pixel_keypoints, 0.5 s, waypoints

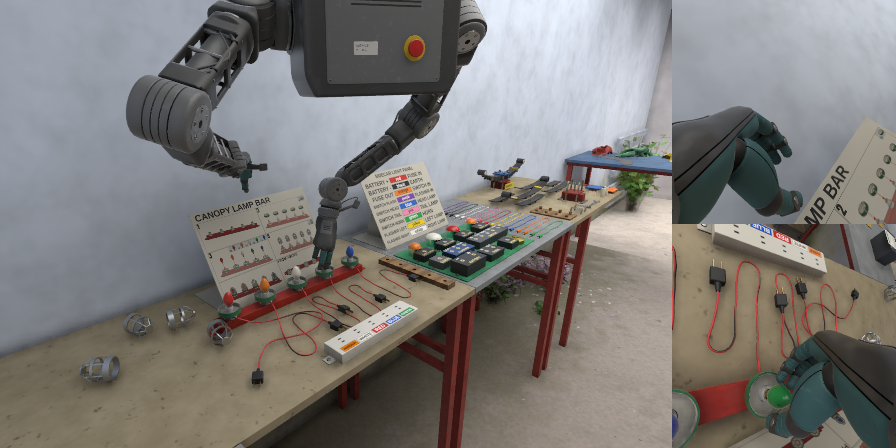R -38 111 1232, -19 75 64, -6 64 -77, 38, tips 15 20 124, 23 73 126, 6 73 125, -10 40 66. L -267 -127 1185, -5 59 80, 11 80 -59, 42, tips 15 -18 124, 24 -75 125, 6 -75 126, -10 -40 66. Base. Camera 588, -2 -95 -32

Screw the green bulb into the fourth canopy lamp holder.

R489507500484542499490564495t500500500i500500500m500500500r500501499 L404391501410449498410422503t500501500i500500500m499499500r500500499 B500500500
